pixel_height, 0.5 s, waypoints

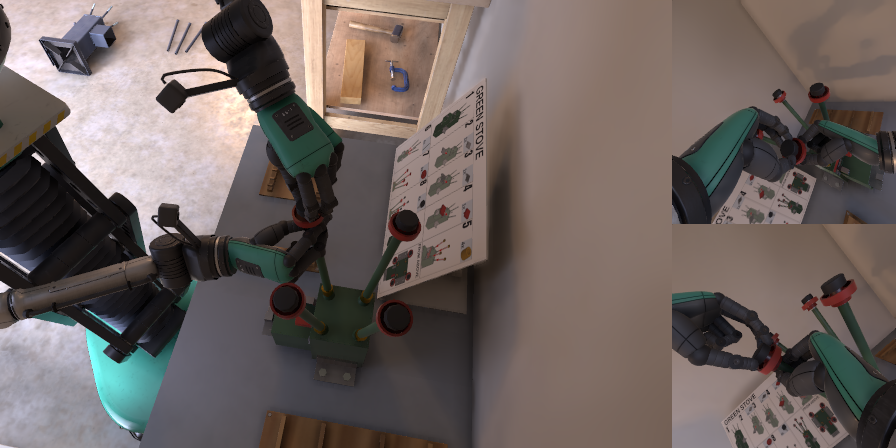R -12 540 308, 76 2 65, 64 -17 -75, 0, tips 17 46 122, 25 52 126, 5 41 118, -10 43 56, -22 42 51. L -30 484 308, 12 98 -14, -61 19 77, 20, tips 16 -30 124, 24 -66 126, 6 -63 125, -9 -40 58, -21 -40 52. Base. Camera 883, 2 87 49, 100 -2 0

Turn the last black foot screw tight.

R316226343500501499501t504533479i491475488m500495496r500501499l500500500 L305201401501513498485t502473490i497516495m500512495r499499499l500498499 B500500500
